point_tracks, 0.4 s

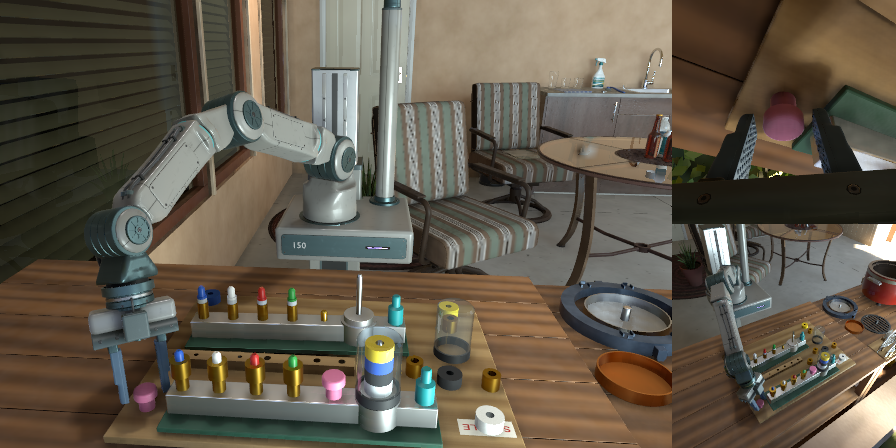R -272 233 707, 15 99 3, 89 -15 44, 44. Base. Camera 1308, 0 -94 -34
0: (130.2, 304.0, 0.703)
1: (119.5, 393.7, 0.693)
2: (167.2, 380.5, 0.721)
base: (0.000, 0.000, 0.000)

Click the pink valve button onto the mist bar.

0: (130.6, 293.3, 0.699)
1: (126.2, 381.6, 0.693)
2: (161.6, 372.2, 0.713)
